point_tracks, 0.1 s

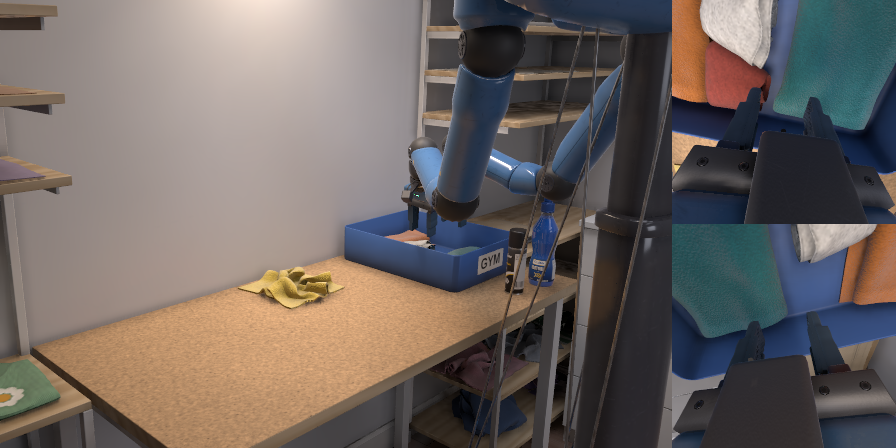R 337 -14 1980, 5 89 45, -71 -28 65, 48. L 235 12 1879, 5 89 45, 71 29 -64, 49. Base. Camera 615, 1 -97 -26
0: (453.8, 179.5, 1.926)
1: (462.7, 221.5, 1.958)
2: (443.1, 214.8, 2.002)
10: (422.0, 187.0, 1.825)
11: (431.7, 231.1, 1.857)
12: (411.5, 223.6, 1.901)
base: (0.000, 0.000, 0.000)

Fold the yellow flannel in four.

0: (458.4, 172.3, 1.909)
1: (463.3, 214.7, 1.949)
2: (444.1, 205.8, 1.991)
10: (426.2, 179.5, 1.807)
11: (431.8, 224.0, 1.848)
12: (412.1, 214.2, 1.889)
